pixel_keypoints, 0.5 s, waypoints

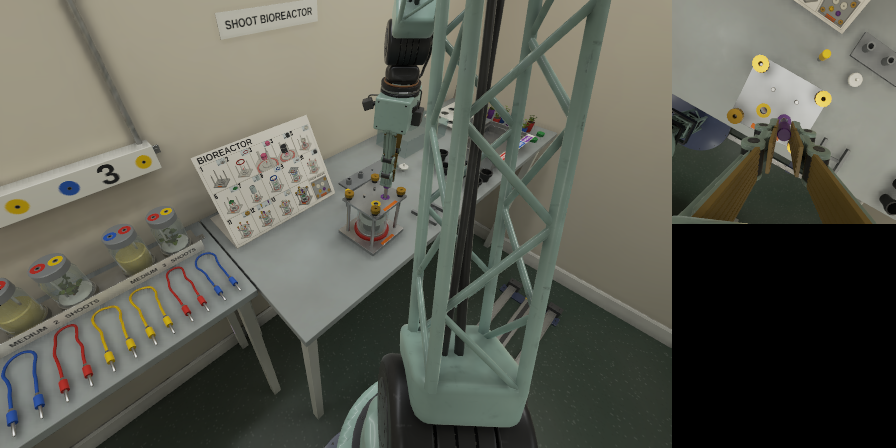R 149 -136 877, 0 72 70, 41 -64 66, 19. Base. Camera 738, 0 -72 -69

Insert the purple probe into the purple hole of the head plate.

R555383522548442523552433516 B500500500
